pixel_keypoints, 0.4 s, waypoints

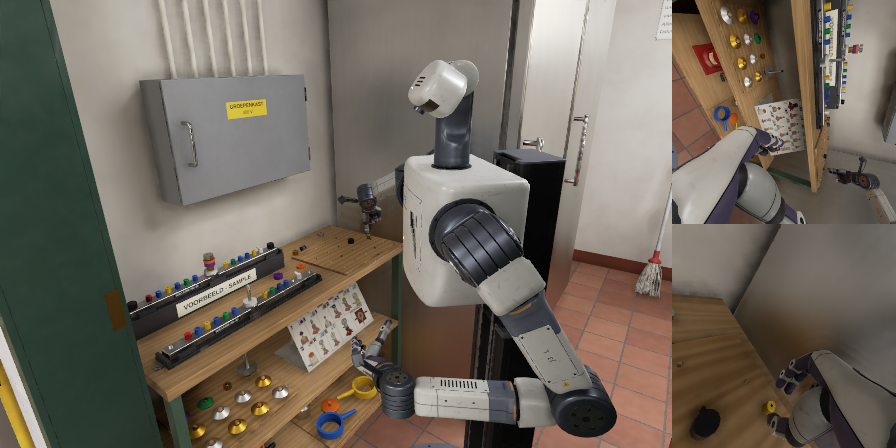R 135 19 1703, 7 89 45, 20 -45 87, 33, tips 15 23 124, 24 71 126, 6 71 125, -10 40 66, -21 39 59. L 90 276 1014, 22 -57 79, 63 -53 -56, 96, tips 15 12 123, 21 -106 124, 4 -106 125, -13 -107 122, -28 -104 102. Base. Camera 662, -4 -94 -34

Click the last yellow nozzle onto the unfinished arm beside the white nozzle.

R530473504531514507531507501t500504500i500494500m500495500r500500500l500500500 L526723500 B500500500
